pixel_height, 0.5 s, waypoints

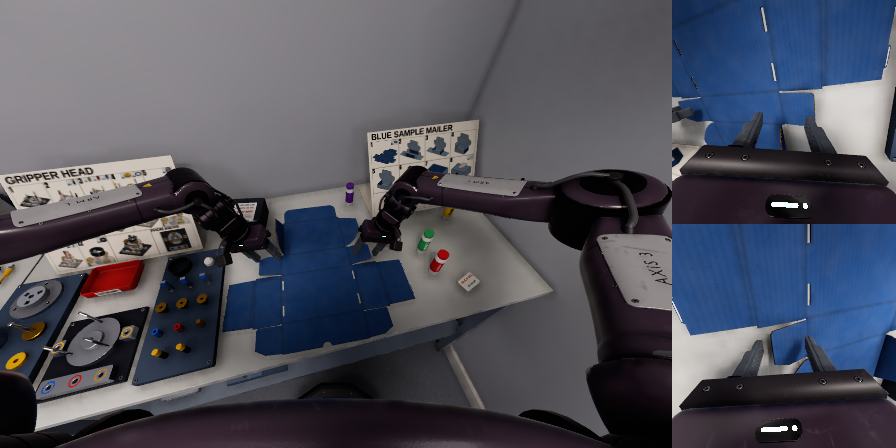R 96 598 404, -33 94 -6, -93 -34 -16, 60. L -200 552 354, 32 95 6, -95 31 8, 60. Base. Head 0 49. Camera 624, 0 76 66, 100 0 0

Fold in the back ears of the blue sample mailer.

R365250026500500500500 L264264027491473496500 B500500500 E500500
